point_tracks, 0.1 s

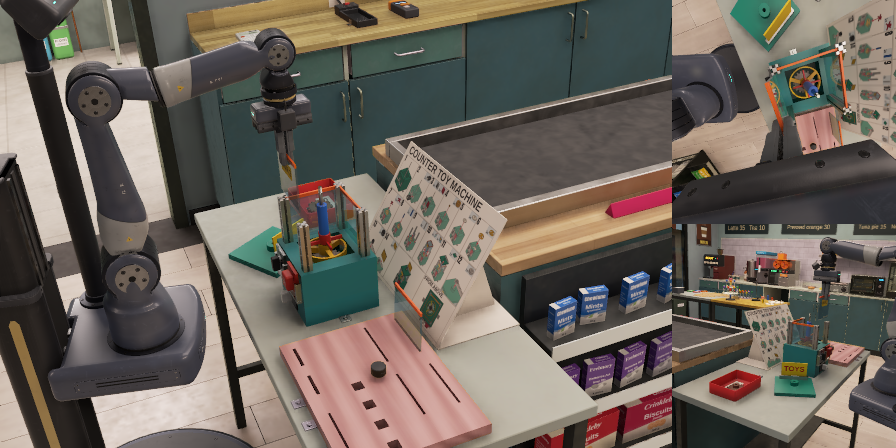R -100 -133 1584, 7 87 49, 93 -23 28, 3. Base. Camera 1805, -7 -87 -50
0: (279.1, 100.9, 1.524)
1: (279.9, 158.3, 1.580)
2: (290.8, 155.9, 1.587)
base: (0.000, 0.000, 0.000)

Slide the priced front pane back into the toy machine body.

0: (280.2, 110.3, 1.533)
1: (281.6, 166.8, 1.590)
2: (291.1, 164.7, 1.596)
